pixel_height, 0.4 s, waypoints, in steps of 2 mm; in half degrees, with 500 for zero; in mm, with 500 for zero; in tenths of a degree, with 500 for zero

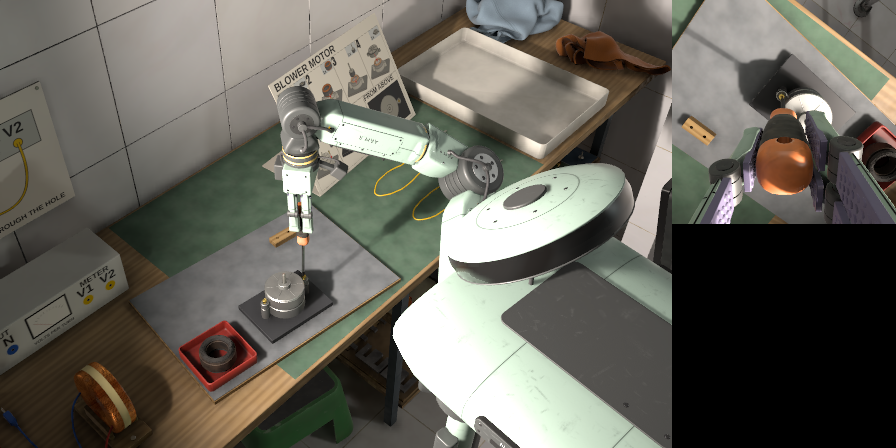R -62 1045 1094, 1 100 0, -16 0 -99, 31. Base. Camera 2148, 0 70 72, 100 0 0

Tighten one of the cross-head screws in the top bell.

R303215551500500500469
